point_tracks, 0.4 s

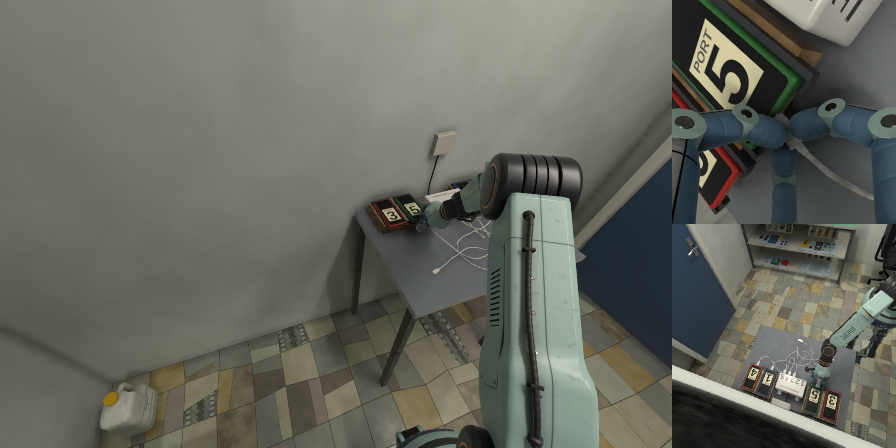R 318 -11 966, -20 18 96, 25 96 -13, 6, tips 0 -7 128, 11 7 132, -11 7 132. Base. Camera 713, 0 -72 -70
0: (440.7, 212.8, 0.851)
1: (420.5, 216.6, 0.968)
2: (422.6, 223.4, 0.965)
3: (0.000, -0.007, 0.128)
4: (0.011, 0.007, 0.132)
5: (-0.011, 0.007, 0.132)
base: (0.000, 0.000, 0.000)

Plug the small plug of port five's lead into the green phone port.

0: (440.7, 212.9, 0.851)
1: (420.7, 217.5, 0.967)
2: (422.4, 222.7, 0.965)
3: (0.000, -0.008, 0.128)
4: (0.012, 0.007, 0.132)
5: (-0.012, 0.008, 0.132)
